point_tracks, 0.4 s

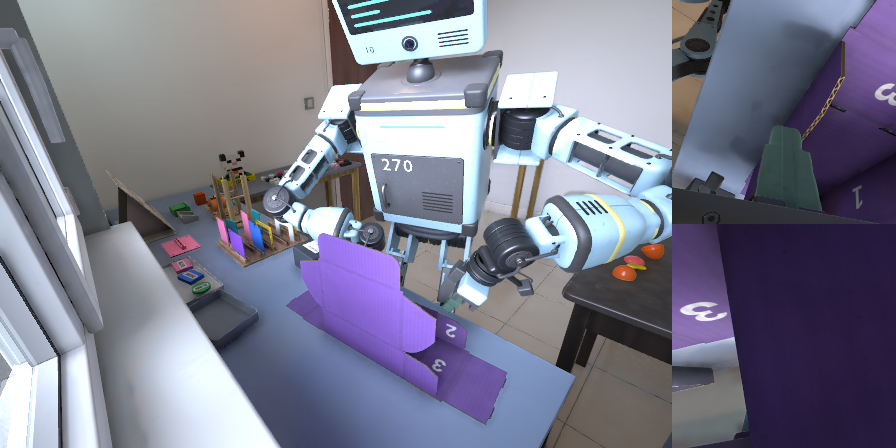R -2 206 769, -49 80 -35, 76 20 -61, 2. L 249 180 678, -27 70 66, -50 48 -72, 0. Base. Camera 552, -7 -91 -41
0: (356.5, 264.7, 0.811)
1: (331.0, 303.8, 0.776)
2: (337.8, 307.0, 0.762)
10: (479.7, 272.5, 0.598)
11: (446.9, 307.7, 0.671)
12: (449.0, 301.6, 0.685)
base: (0.000, 0.000, 0.000)

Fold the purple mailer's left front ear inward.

0: (357.6, 269.6, 0.821)
1: (331.5, 307.6, 0.783)
2: (337.6, 310.7, 0.771)
10: (499.8, 306.2, 0.579)
11: (462.0, 336.4, 0.654)
12: (461.9, 328.2, 0.669)
